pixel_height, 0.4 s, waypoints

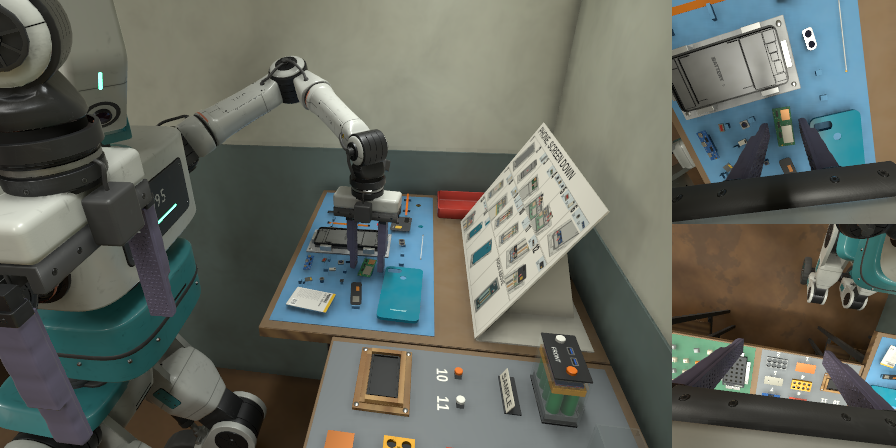R -192 283 282, 0 100 0, 14 0 99, 128. L 50 548 803, 0 100 0, 95 0 -30, 48. Base. Camera 568, -2 49 87, 100 3 0

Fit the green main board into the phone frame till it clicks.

R120355285 L366262018500500500478 B500500500
